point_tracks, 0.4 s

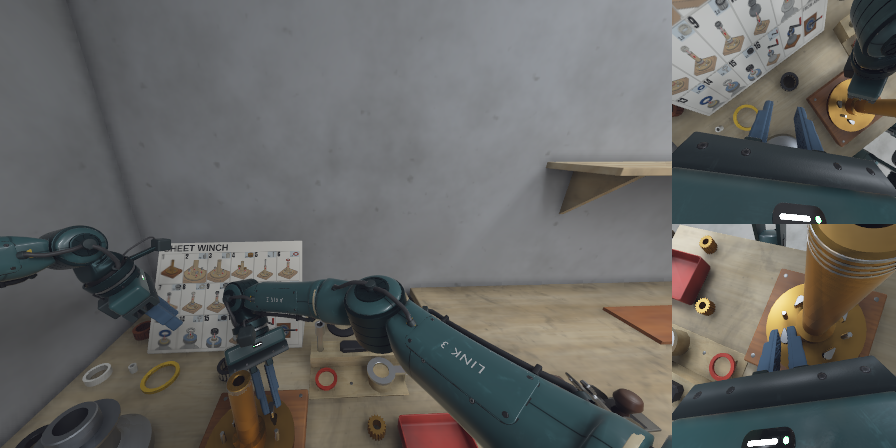R -124 339 426, 35 90 -24, -83 18 -53, 11. L -339 194 462, 31 76 57, 70 23 -68, 31. Base. Head -18 19. Camera 542, 0 -94 -33
0: (252.8, 336.4, 0.455)
1: (277.4, 396.4, 0.434)
2: (261.3, 406.2, 0.417)
10: (121.0, 281.7, 0.394)
11: (173.5, 323.6, 0.445)
12: (168.6, 310.9, 0.480)
base: (0.000, 0.000, 0.000)
head: (-0.306, 0.340)

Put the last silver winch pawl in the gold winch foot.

0: (254.2, 341.2, 0.458)
1: (276.3, 402.6, 0.434)
2: (266.0, 409.1, 0.423)
10: (121.3, 281.7, 0.394)
11: (173.7, 323.5, 0.446)
12: (168.8, 310.8, 0.480)
